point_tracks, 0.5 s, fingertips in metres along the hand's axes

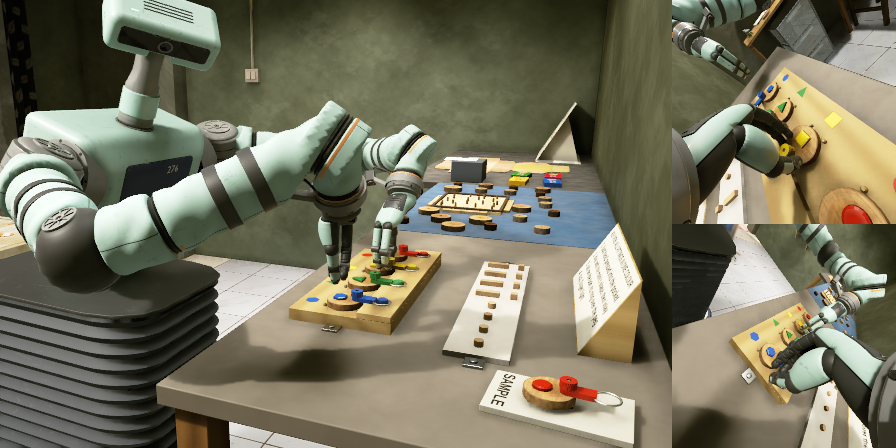R 1 64 747, -1 97 23, 20 -22 95, 4, tips 13 31 104, 20 47 105, 5 48 105. L 86 61 963, 0 97 23, 36 -21 91, 25, tips 12 -20 104, 20 -58 105, 5 -58 105. Base. Camera 1118, 1 -97 -23
0: (336.5, 180.9, 0.719)
1: (334.1, 274.5, 0.735)
2: (337.7, 268.9, 0.758)
3 thumb: (0.013, 0.031, 0.104)
4 index: (0.020, 0.047, 0.105)
5 middle: (0.005, 0.048, 0.105)
10: (387.6, 189.1, 0.936)
11: (389.6, 255.8, 0.984)
12: (382.0, 262.9, 0.943)
13 thumb: (0.012, -0.020, 0.104)
14 index: (0.020, -0.058, 0.105)
15 middle: (0.005, -0.058, 0.105)
base: (0.000, 0.000, 0.000)

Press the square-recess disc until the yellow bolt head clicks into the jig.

0: (337.7, 181.2, 0.719)
1: (335.1, 274.8, 0.735)
2: (338.7, 269.2, 0.758)
3 thumb: (0.012, 0.031, 0.104)
4 index: (0.020, 0.048, 0.105)
10: (388.2, 198.7, 0.940)
11: (388.3, 266.1, 0.979)
12: (383.8, 270.5, 0.955)
13 thumb: (0.014, -0.033, 0.101)
14 index: (0.019, -0.053, 0.104)
15 middle: (0.005, -0.052, 0.103)
